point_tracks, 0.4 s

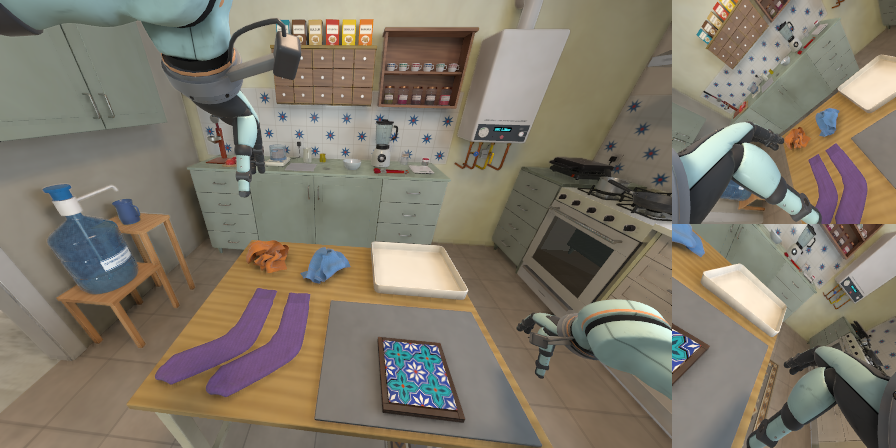R 398 254 458, -2 88 48, 37 -44 82, 81, tips 12 -10 103, 18 89 104, 3 89 105. L -116 -65 309, -2 88 48, 13 48 -87, 81, tips 13 10 103, 18 -89 104, 3 -90 105. Base. Camera 622, 2 -87 -48
0: (559.1, 306.2, 0.400)
1: (539.1, 371.3, 0.417)
2: (522.0, 326.9, 0.499)
3: (0.012, -0.010, 0.103)
4: (0.018, 0.089, 0.104)
5: (0.003, 0.089, 0.105)
10: (233.8, 71.2, 0.251)
11: (242.8, 188.3, 0.266)
12: (257.0, 166.2, 0.353)
13: (0.013, 0.010, 0.103)
14: (0.018, -0.089, 0.104)
15: (0.003, -0.090, 0.105)
base: (0.000, 0.000, 0.000)

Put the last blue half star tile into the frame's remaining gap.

done
